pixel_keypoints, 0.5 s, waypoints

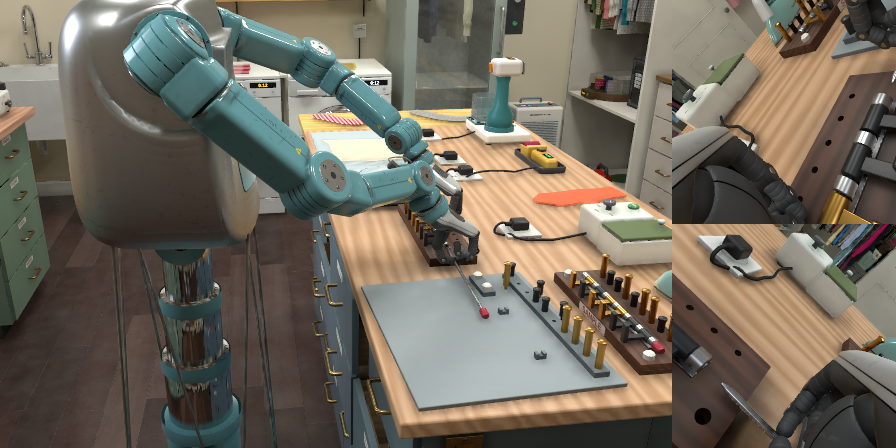R 250 88 1423, 0 93 37, 99 -5 12, 0, tips 18 37 106, 19 53 108, 7 43 66. L 252 -6 1612, 1 93 37, -94 -11 31, 0, tips 14 -42 124, 21 -51 125, 4 -50 124. Base. Camera 632, 0 -93 -37

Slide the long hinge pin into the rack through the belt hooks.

R621479507t500502499i500498499m500500501 L607428503600499504607501504t501495499i500505498m500501499 B500500500
